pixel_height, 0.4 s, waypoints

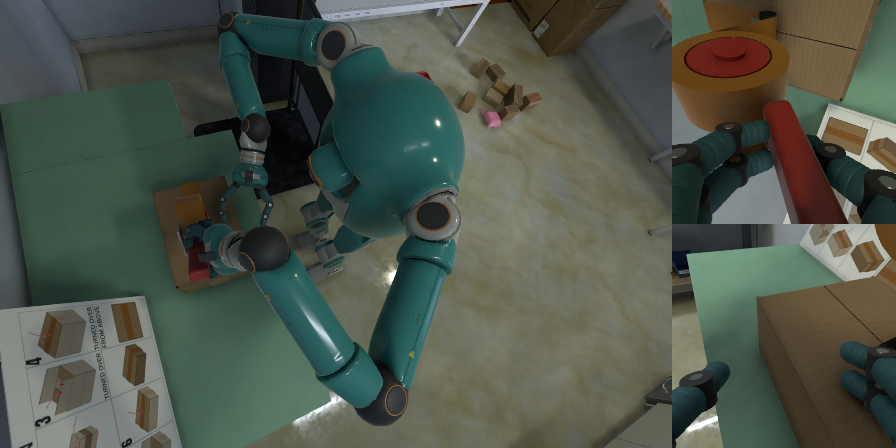R -76 812 290, -6 49 -87, -99 -12 0, 80, tips 0 -49 146, 12 48 146, -12 50 146. L -144 646 161, -57 80 19, 32 42 -85, 17, tips 0 19 146, 12 -17 145, -12 -14 145. Base. Camera 931, 19 92 33, 98 -21 0

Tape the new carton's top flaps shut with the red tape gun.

R243219113501501497498t500501500i500500500m500496502 L209291266511500505486t500470484i500521493m500516493 B501499500
